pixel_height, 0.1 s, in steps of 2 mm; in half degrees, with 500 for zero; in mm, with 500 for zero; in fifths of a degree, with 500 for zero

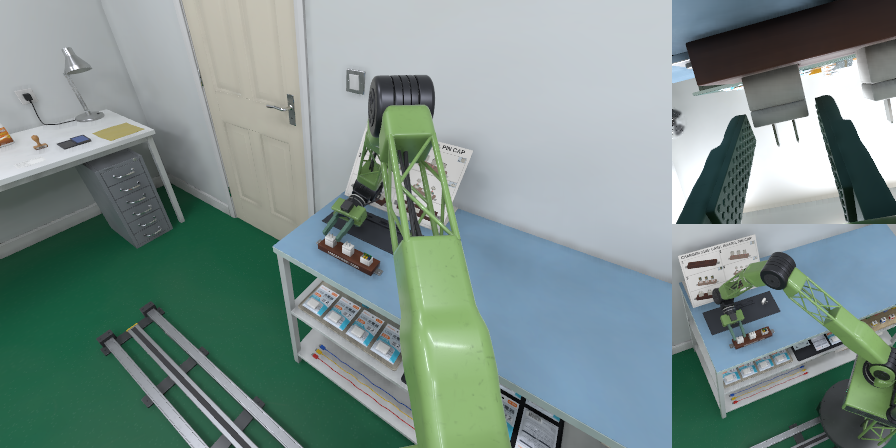R -18 671 764, -56 34 -76, 81 1 -59, 43. Head -9 39. Camera 1525, 0 63 78, 100 0 0

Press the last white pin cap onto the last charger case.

R330236427500500500500
